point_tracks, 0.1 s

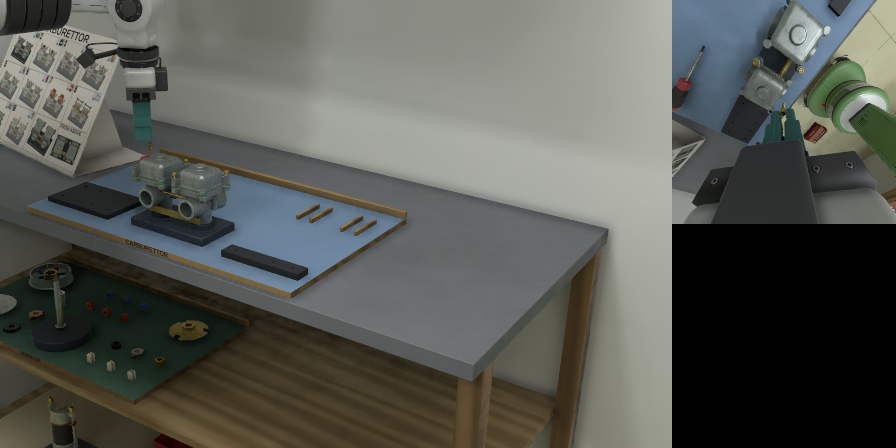R -336 -157 1648, -2 92 39, 21 39 -90, 8. Base. Camera 705, 2 -92 -39
0: (138.2, 64.8, 1.600)
1: (142.0, 130.2, 1.660)
2: (142.4, 135.1, 1.635)
base: (0.000, 0.000, 0.000)

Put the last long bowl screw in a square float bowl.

0: (124.7, 68.6, 1.624)
1: (128.9, 133.6, 1.680)
2: (129.0, 137.1, 1.662)
